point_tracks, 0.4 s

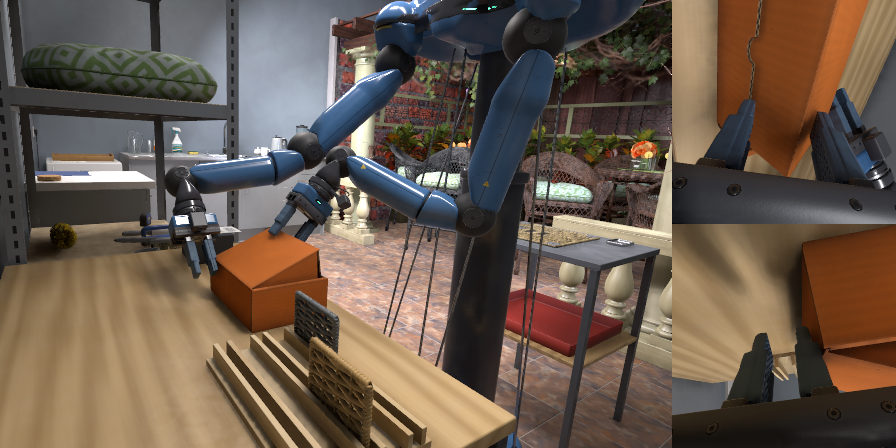R -274 95 864, 35 86 -38, 81 -8 58, 24. L -115 31 928, -57 79 -20, -60 -58 -55, 53. Base. Camera 346, 5 -98 -20
0: (190.9, 219.6, 0.909)
1: (193.0, 270.2, 0.851)
2: (214.1, 267.2, 0.876)
10: (315.0, 195.0, 0.952)
11: (272.5, 227.6, 0.908)
12: (294.4, 245.7, 0.948)
base: (0.000, 0.000, 0.000)

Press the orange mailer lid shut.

0: (192.9, 200.6, 0.938)
1: (187.9, 249.0, 0.878)
2: (209.0, 248.5, 0.901)
10: (319.8, 210.9, 0.969)
11: (277.0, 242.5, 0.922)
12: (300.8, 261.8, 0.967)
